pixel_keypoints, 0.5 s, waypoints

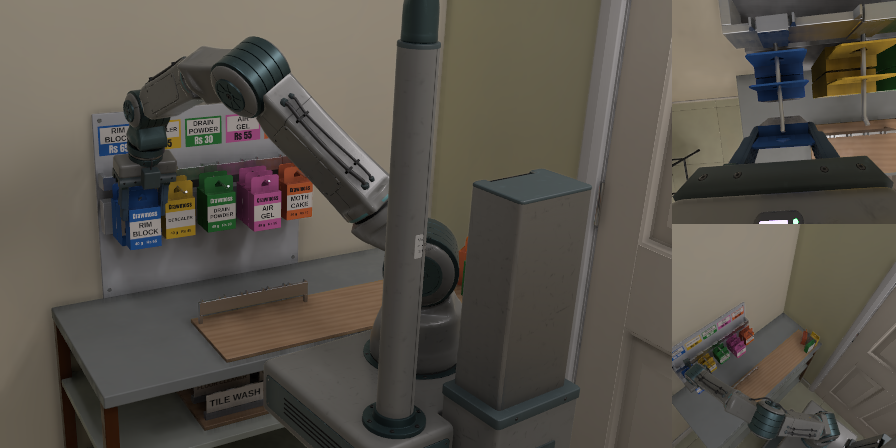R -378 -25 1708, -16 83 54, 87 -14 47, 63. Base. Camera 818, 3 -94 -34

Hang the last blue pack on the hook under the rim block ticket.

R306403516285485517322477515 B500500500
